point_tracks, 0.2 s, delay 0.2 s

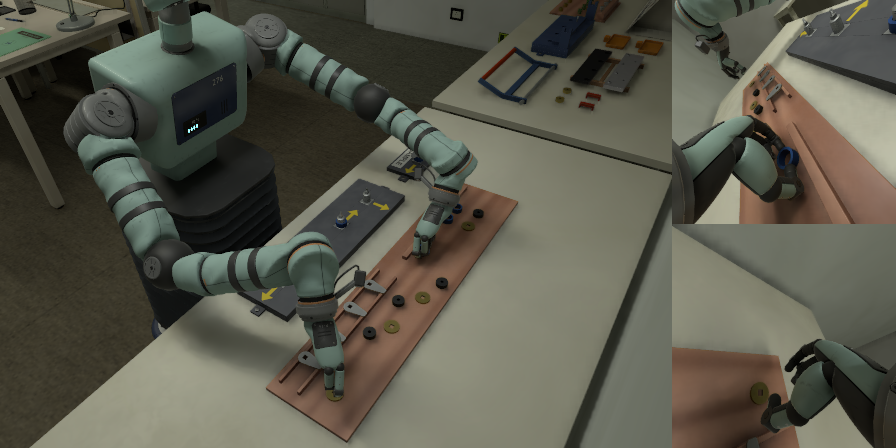R -3 252 861, 5 76 65, 15 64 -76, 23, tips 14 15 91, 14 64 92, 6 36 62. L 190 61 1141, 4 76 65, 51 -57 64, 12, tips 14 -21 90, 15 -55 91, 5 -36 60. Base. Camera 795, -5 -76 -65
0: (329.1, 331.2, 0.783)
1: (331.1, 366.6, 0.877)
2: (334.9, 389.0, 0.845)
3: (0.014, 0.015, 0.091)
4: (0.014, 0.064, 0.092)
5: (0.006, 0.036, 0.062)
10: (427.1, 207.6, 1.064)
11: (426.1, 246.6, 1.151)
12: (420.2, 255.6, 1.131)
13: (0.014, -0.021, 0.090)
14: (0.015, -0.055, 0.091)
15: (0.005, -0.036, 0.060)
base: (0.000, 0.000, 0.000)

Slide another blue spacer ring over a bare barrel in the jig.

0: (329.0, 331.2, 0.783)
1: (331.1, 366.6, 0.877)
2: (334.9, 388.9, 0.845)
10: (426.4, 196.8, 1.044)
11: (424.4, 238.9, 1.128)
12: (420.6, 244.6, 1.115)
13: (0.014, -0.026, 0.089)
14: (0.015, -0.048, 0.089)
15: (0.005, -0.036, 0.055)
